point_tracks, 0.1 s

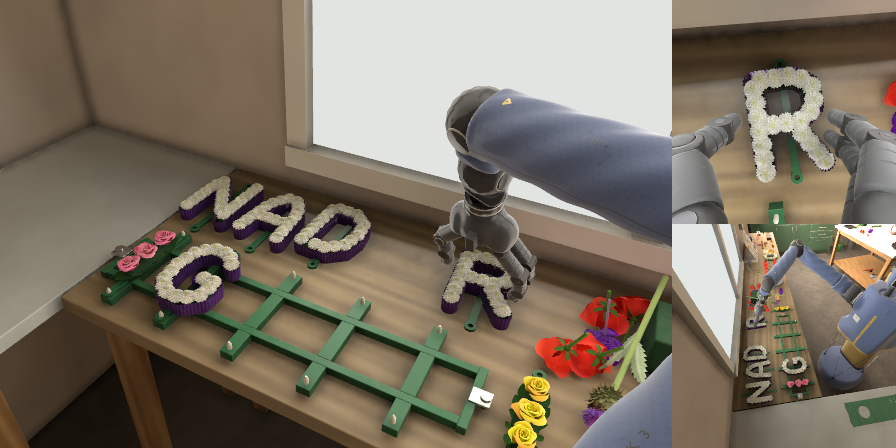R 260 83 984, 18 62 77, 80 36 -48, 111, tips 0 -68 176, 15 66 178, -15 66 178. Base. Camera 683, 2 -82 -58
0: (482.3, 228.5, 0.892)
1: (447.8, 255.3, 1.016)
2: (516.1, 284.6, 0.953)
3: (0.000, -0.068, 0.176)
4: (0.015, 0.066, 0.178)
5: (-0.015, 0.066, 0.178)
base: (0.000, 0.000, 0.000)

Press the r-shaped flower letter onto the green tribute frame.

0: (480.6, 236.7, 0.902)
1: (446.5, 262.1, 1.025)
2: (514.2, 291.7, 0.962)
5: (-0.015, 0.066, 0.179)
